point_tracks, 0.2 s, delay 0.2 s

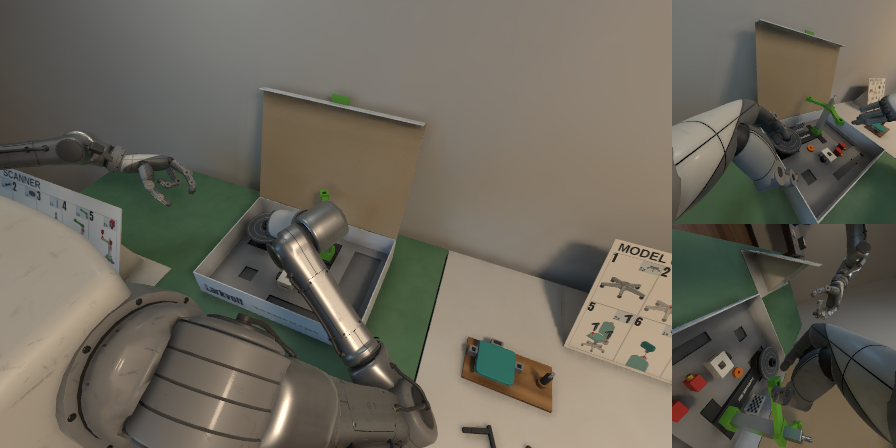R -102 32 849, 15 18 97, -95 -23 19, 15, tips 15 28 133, 17 72 135, 7 47 80, -11 43 71. L -403 -76 903, 55 82 17, -63 54 -55, 50, tips 13 -18 134, 25 -84 135, 7 -84 135, -11 -43 72. Base. Camera 1678, 2 -70 -72
0: (277.8, 227.7, 0.733)
1: (299.8, 237.9, 0.846)
2: (286.2, 234.4, 0.853)
3: (0.015, 0.028, 0.133)
4: (0.017, 0.072, 0.135)
5: (0.007, 0.047, 0.080)
6: (-0.011, 0.043, 0.071)
10: (148.0, 153.8, 0.883)
11: (165.9, 200.4, 0.884)
12: (189.7, 186.9, 0.923)
13: (0.013, -0.018, 0.134)
14: (0.025, -0.084, 0.135)
15: (0.007, -0.084, 0.135)
16: (-0.011, -0.043, 0.072)
base: (0.000, 0.000, 0.000)

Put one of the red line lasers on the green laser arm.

0: (283.5, 253.6, 0.770)
1: (305.6, 258.4, 0.883)
2: (291.9, 254.2, 0.891)
3: (0.015, 0.027, 0.134)
4: (0.017, 0.075, 0.136)
5: (0.007, 0.047, 0.081)
6: (-0.011, 0.043, 0.072)
10: (148.1, 153.8, 0.883)
11: (166.0, 200.4, 0.884)
12: (189.7, 187.0, 0.923)
14: (0.026, -0.084, 0.135)
16: (-0.011, -0.044, 0.072)
